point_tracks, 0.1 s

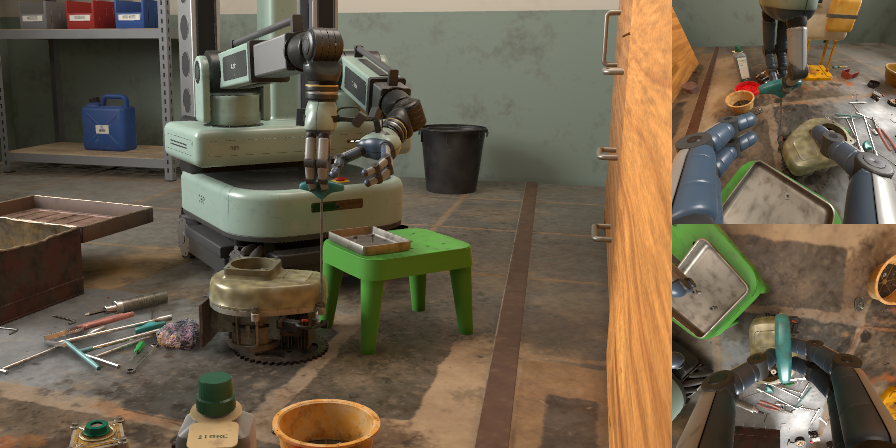R -29 -77 1509, -2 98 18, -18 17 -97, 10, tips 0 -14 145, 12 13 146, -12 12 147. L 32 -97 1603, -52 55 -65, -82 -11 55, 60, tips 0 39 145, 12 -38 147, -12 -38 146. Camera 585, 0 -98 -21
0: (320.4, 115.0, 1.487)
1: (320.7, 179.9, 1.523)
2: (317.5, 181.9, 1.494)
3: (0.000, -0.014, 0.145)
4: (0.012, 0.013, 0.146)
5: (-0.012, 0.012, 0.147)
10: (380.8, 142.9, 1.681)
11: (334.4, 171.5, 1.625)
12: (368.7, 174.7, 1.580)
13: (0.000, 0.039, 0.145)
14: (0.012, -0.038, 0.147)
15: (-0.012, -0.038, 0.146)

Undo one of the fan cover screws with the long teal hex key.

0: (320.6, 116.6, 1.489)
1: (320.3, 181.7, 1.520)
2: (318.2, 183.1, 1.500)
3: (0.000, 0.014, 0.128)
4: (0.012, -0.010, 0.134)
5: (-0.012, -0.011, 0.135)
10: (380.8, 142.9, 1.681)
11: (334.3, 171.5, 1.625)
12: (368.8, 174.7, 1.580)
14: (0.012, -0.039, 0.146)
